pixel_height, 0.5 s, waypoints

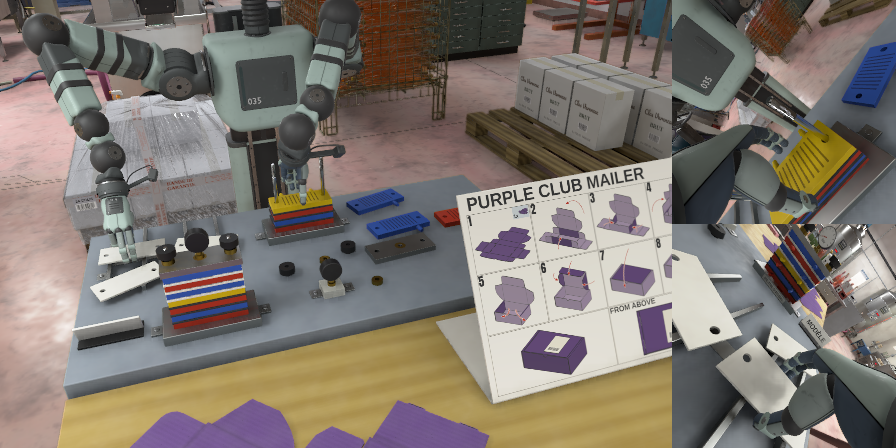R -465 622 1018, 0 100 0, 27 0 -96, 57, tips 13 5 104, 20 74 105, 5 75 105, -9 36 48. L -107 553 1121, -1 100 0, 27 0 -96, 66, tips 13 0 104, 20 -78 105, 5 -79 106, -8 -34 56. Base. Camera 648, -2 49 87, 100 4 0

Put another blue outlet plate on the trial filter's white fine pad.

R146218103500500500485t500509500i500496500m500496500r500500500 L298146201500499500502t500501500i500500501m500499500r500500500 B500500500
